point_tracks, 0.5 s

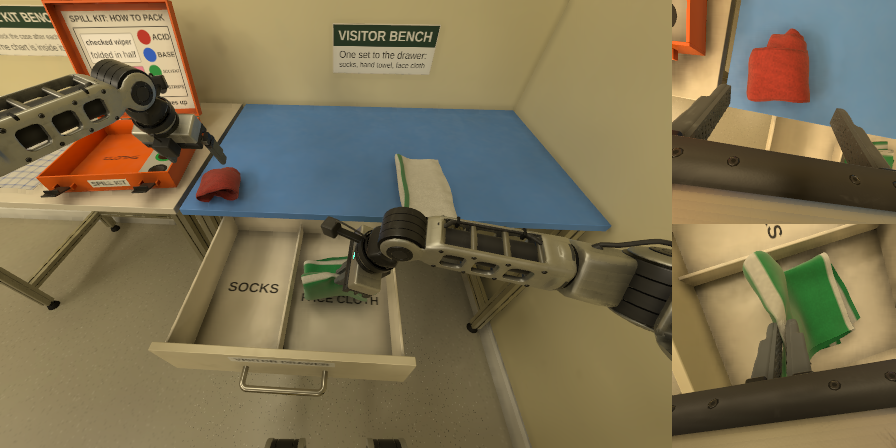R 11 106 539, -39 44 81, 16 -83 53, 7. L -315 -151 605, 2 28 96, 100 4 -4, 105. Base. Head 0 48. Camera 1295, 0 -67 -74
0: (370.1, 255.1, 0.442)
1: (339.6, 281.7, 0.532)
2: (341.6, 269.3, 0.546)
10: (161.8, 122.6, 0.490)
11: (223.0, 157.3, 0.603)
12: (169.2, 155.6, 0.607)
base: (0.000, 0.000, 0.000)
head: (0.000, 0.837)

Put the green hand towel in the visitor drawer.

0: (358.3, 306.7, 0.459)
1: (338.4, 334.5, 0.541)
2: (339.2, 322.7, 0.556)
10: (161.9, 122.5, 0.490)
11: (223.0, 157.3, 0.603)
12: (169.1, 155.5, 0.607)
